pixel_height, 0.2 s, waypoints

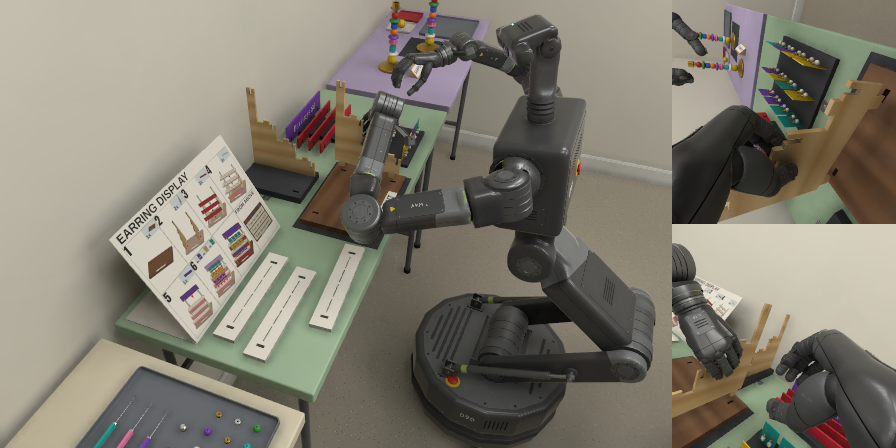R 207 735 1465, -50 76 -41, -82 -56 -5, 29, tips 15 25 124, 21 69 126, 4 69 126, -12 70 122, -27 72 109. L 89 834 1328, -54 81 23, -52 -10 -85, 1, tips 16 -38 124, 21 -55 125, 5 -54 125, -12 -51 121, -27 -52 110. Base. Camera 977, 0 66 75, 100 0 0

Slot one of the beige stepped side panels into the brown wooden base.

R404087241500500500501t500500500i500501500m500500500r500500500l500500500 L365140141500500500499t501485495i499510496m499504498r500502499l500500500 B500501500
